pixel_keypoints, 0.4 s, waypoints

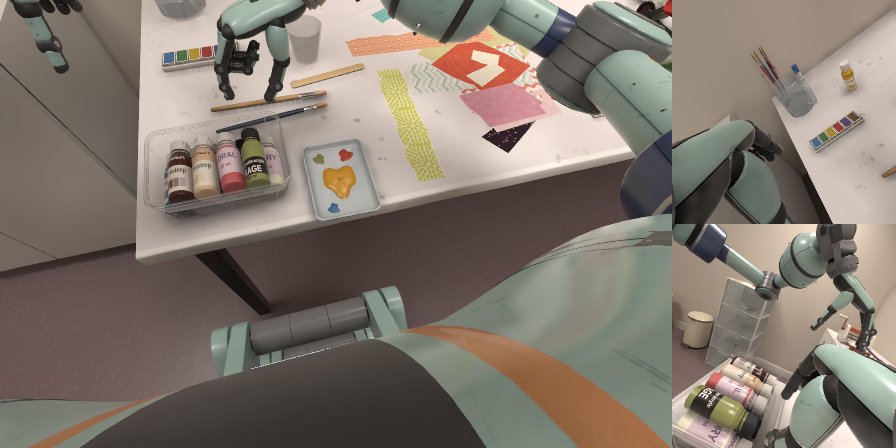R -121 -186 460, -22 68 70, -93 8 -36, 24, tips 15 20 125, 15 74 126, 7 44 74, -10 41 66. L -335 -238 401, -1 44 90, 24 87 -43, 96, tips 15 12 123, 21 -106 124, 4 -106 125, -13 -107 122. Camera 437, 0 -44 -90

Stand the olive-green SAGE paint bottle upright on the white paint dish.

R417162504427309501399307505t500505500i501495500r500500500 L137088500224256500234169500
